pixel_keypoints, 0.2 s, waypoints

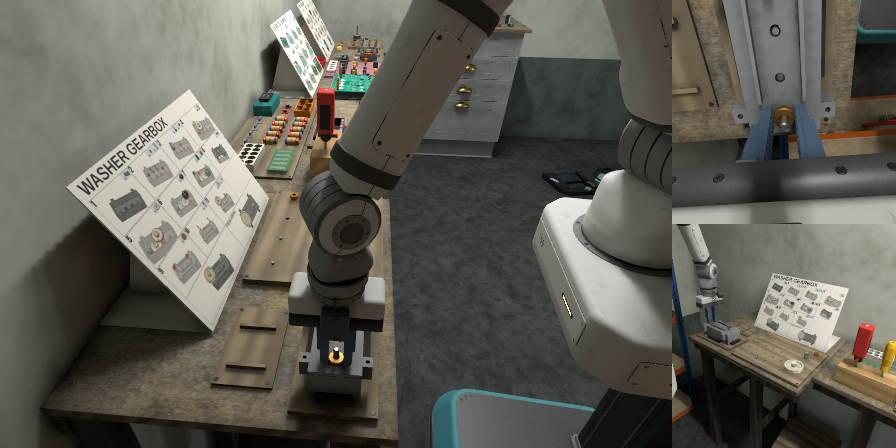R 0 172 550, -1 82 57, 100 6 -6, 20. Base. Camera 517, 1 -82 -57

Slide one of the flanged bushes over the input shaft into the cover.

R501592500479688501519694499 B500500500
